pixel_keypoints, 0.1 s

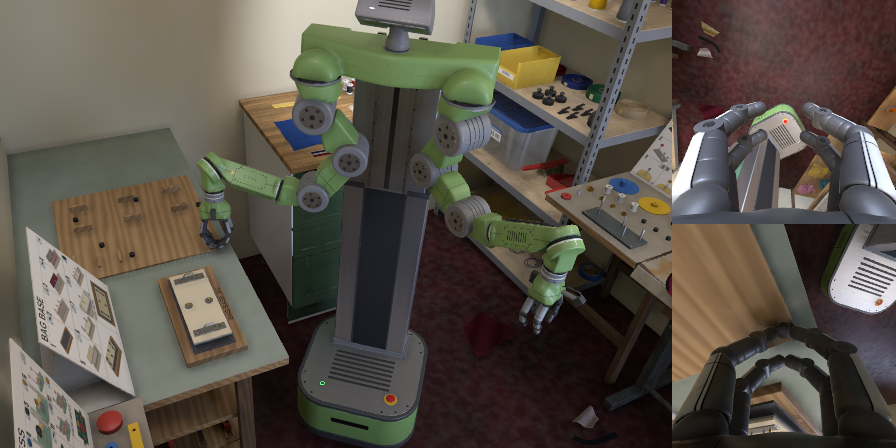R -373 58 1868, -4 89 46, 100 1 7, 11, tips 18 -13 147, 18 14 147, -18 7 144, -18 -6 144. L 513 245 1520, -4 80 60, -72 39 -58, 40, tips 18 28 147, 18 -28 146, -18 -28 146, -18 28 146. Base. Camera 2031, 4 -80 -60

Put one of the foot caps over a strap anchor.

R379473498378524498384524498t500507497i500489496m500498499r500503499 L710589500691650499705632501i500500500m500500500r500500500 B500500500
